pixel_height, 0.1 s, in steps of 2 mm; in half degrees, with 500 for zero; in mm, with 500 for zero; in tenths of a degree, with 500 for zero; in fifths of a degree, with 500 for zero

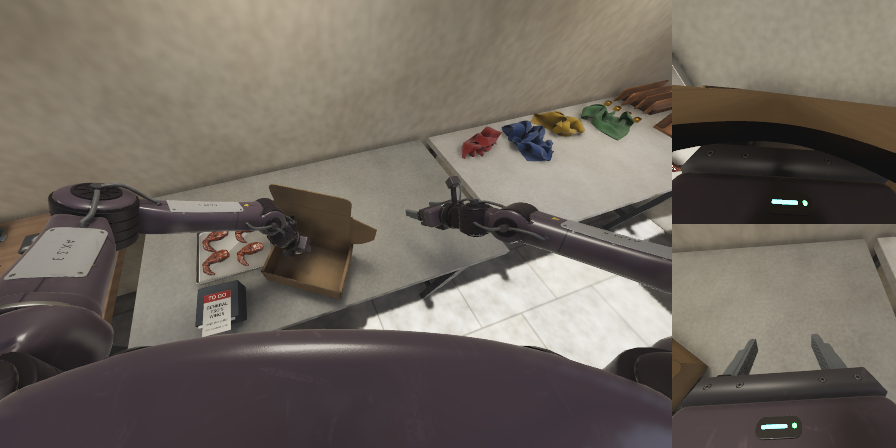R 273 581 427, -25 71 66, 94 0 35, 78. L -136 730 362, 6 97 25, 97 0 -22, 66. Base. Head 0 57. Camera 1555, 0 84 54, 100 0 0

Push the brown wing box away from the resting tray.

R420208487 L297246418 B500500500 E499500
